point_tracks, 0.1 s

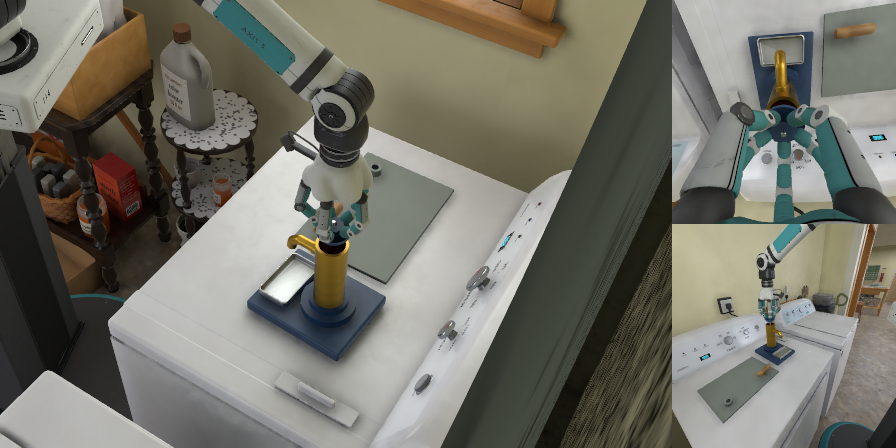R -3 -1 1297, -5 68 73, 100 6 1, 25, tips 0 -21 145, 19 -6 145, 12 16 145, -12 17 146, -22 -7 146. Base. Camera 1190, 5 -68 -73
0: (337.2, 168.2, 1.208)
1: (319.0, 221.6, 1.296)
2: (347.3, 223.3, 1.297)
3: (0.000, -0.021, 0.145)
4: (0.019, -0.006, 0.145)
5: (0.012, 0.016, 0.145)
6: (-0.012, 0.017, 0.146)
7: (-0.022, -0.007, 0.146)
base: (0.000, 0.000, 0.000)

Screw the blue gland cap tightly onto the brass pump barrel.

0: (336.3, 176.2, 1.220)
1: (323.1, 228.9, 1.308)
2: (341.9, 230.1, 1.308)
3: (0.000, 0.005, 0.128)
4: (-0.014, 0.003, 0.120)
5: (-0.007, -0.010, 0.122)
6: (0.006, -0.015, 0.117)
7: (0.016, 0.005, 0.115)
